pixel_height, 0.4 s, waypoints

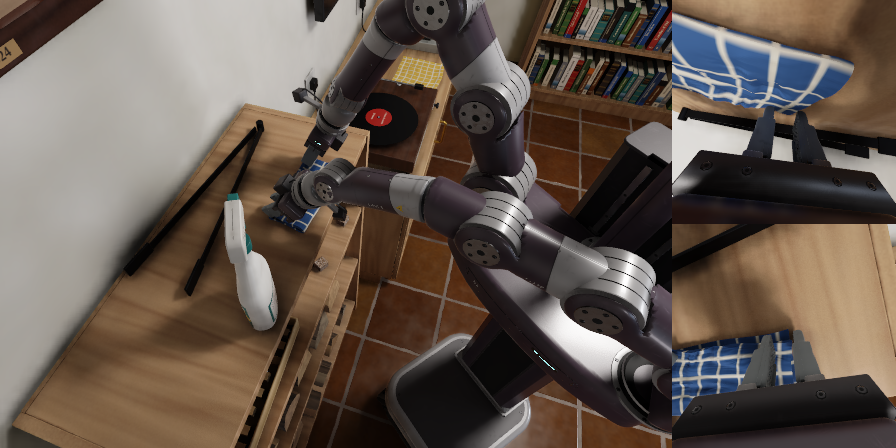R -66 704 702, -38 91 16, 39 0 92, 25. L -142 703 551, -61 72 33, -42 5 -91, 25. Camera 1032, -1 82 58, 100 1 0

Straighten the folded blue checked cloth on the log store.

R310155325500500500500 L273205326500500500500
